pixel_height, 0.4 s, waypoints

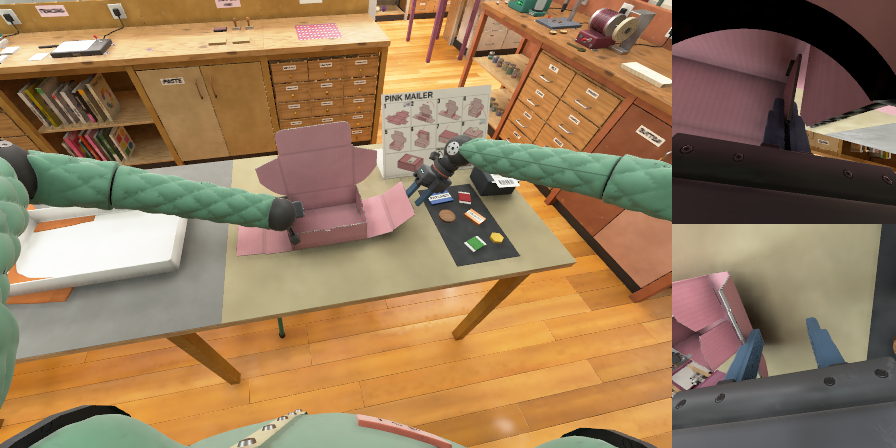R 251 681 664, -50 86 -10, 84 51 15, 51. L -157 696 631, -6 71 70, -98 8 -16, 3. Base. Head 2 50. Camera 753, 0 77 64, 100 0 0

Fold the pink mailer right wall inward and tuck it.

R391197092499506542519 L290209055503500510497 B500500501
